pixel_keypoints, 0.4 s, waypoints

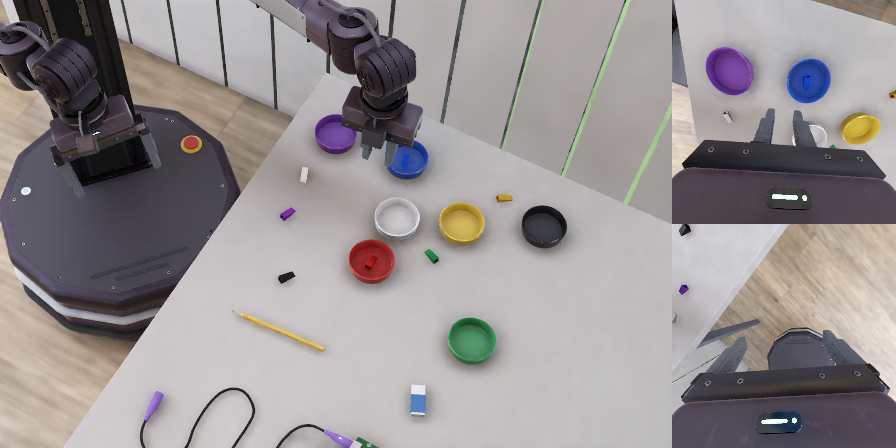R -328 -76 1585, 18 63 75, -93 37 -9, 110. L 66 -109 1642, -2 51 86, 93 32 -17, 26. Camera 2219, 2 -51 -86

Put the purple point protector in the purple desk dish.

R253338500322400500240446500 L453390483466471481444445486
